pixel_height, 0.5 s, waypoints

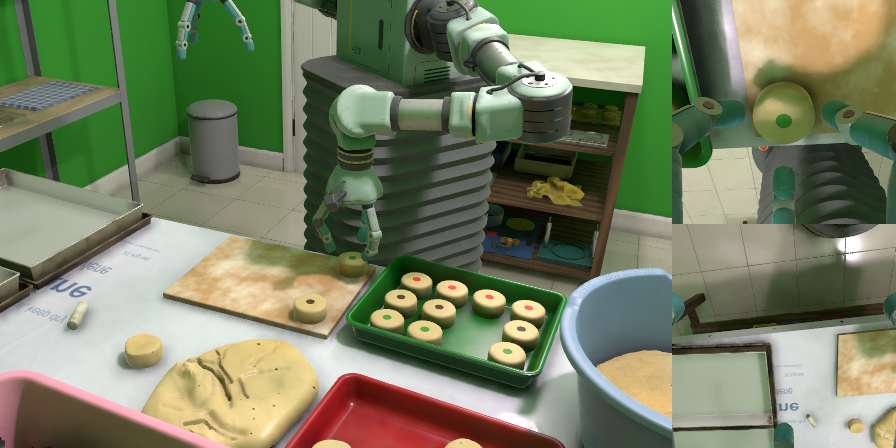R -250 315 1410, 0 100 0, 51 0 -86, 142, tips 0 -82 147, 71 41 147, -71 41 147. L 38 583 1080, 0 100 0, -100 0 -7, 61, tips 0 38 147, 34 -19 146, -33 -19 146. Base. Camera 649, 1 45 89, 100 -2 0

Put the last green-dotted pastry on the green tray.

R207044333 L351255042500500500499t500500500i500500500m500500500 B500500500
